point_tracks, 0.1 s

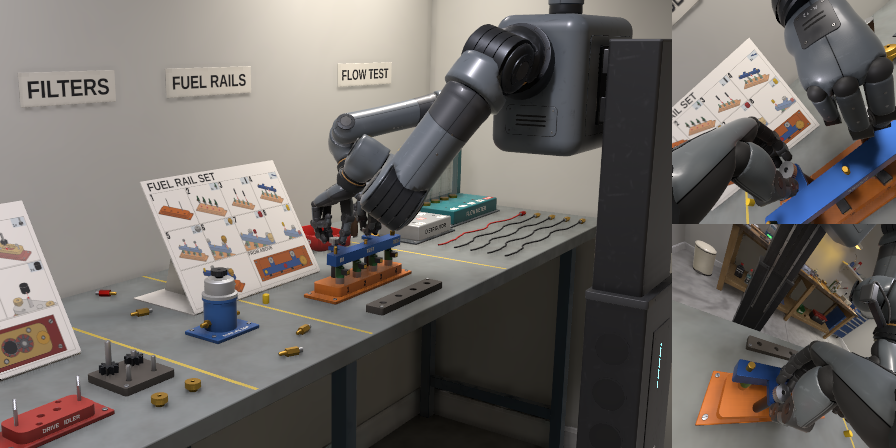R 75 7 1950, -1 98 21, 42 19 -89, 26, tips 17 25 124, 25 68 125, 6 67 125, -13 40 67. L -3 28 1845, 1 98 21, 78 13 -61, 24, tips 17 -26 124, 25 -67 125, 6 -67 125, -13 -40 66. Base. Camera 544, 0 -98 -21
0: (367.6, 175.9, 1.924)
1: (362.5, 224.0, 1.970)
2: (371.1, 227.8, 1.929)
3: (0.017, 0.025, 0.124)
4: (0.025, 0.068, 0.125)
5: (0.006, 0.067, 0.125)
6: (-0.013, 0.040, 0.067)
10: (333.1, 182.9, 1.820)
11: (341.4, 237.0, 1.832)
12: (326.1, 234.3, 1.859)
13: (0.017, -0.026, 0.124)
14: (0.025, -0.067, 0.125)
15: (0.006, -0.067, 0.125)
16: (-0.013, -0.040, 0.066)
base: (0.000, 0.000, 0.000)

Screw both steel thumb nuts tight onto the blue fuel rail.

0: (367.1, 175.7, 1.923)
1: (360.2, 224.6, 1.960)
2: (372.8, 226.7, 1.938)
3: (0.017, 0.030, 0.124)
4: (0.024, 0.062, 0.125)
5: (0.006, 0.063, 0.125)
10: (333.8, 182.7, 1.821)
11: (339.4, 235.6, 1.844)
12: (328.3, 235.1, 1.849)
13: (0.017, -0.029, 0.124)
14: (0.025, -0.061, 0.125)
15: (0.006, -0.062, 0.124)
16: (-0.013, -0.040, 0.067)
